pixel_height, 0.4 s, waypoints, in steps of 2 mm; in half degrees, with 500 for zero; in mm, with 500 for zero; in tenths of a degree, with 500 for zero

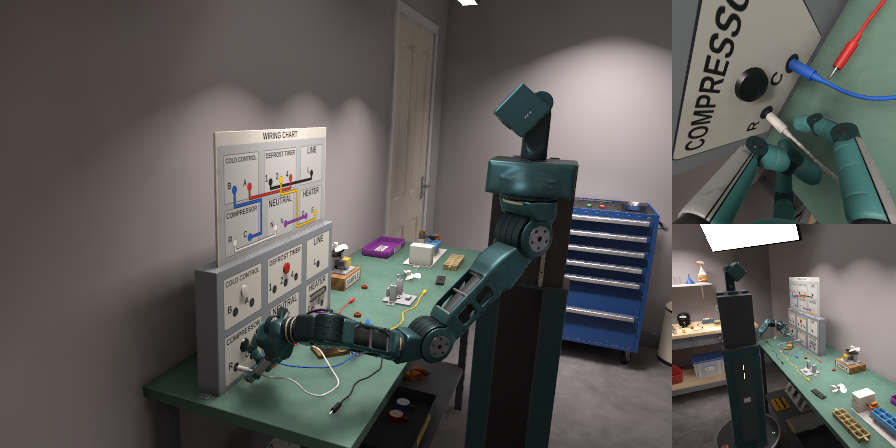R -184 601 1129, -56 79 27, 71 62 -34, 32, tips 0 29 107, 19 11 152, -19 11 153. Base. Camera 1504, 1 21 98, 100 -3 0

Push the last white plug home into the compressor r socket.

R250366452500500499473t500500500i478487488m523487487 B500500500
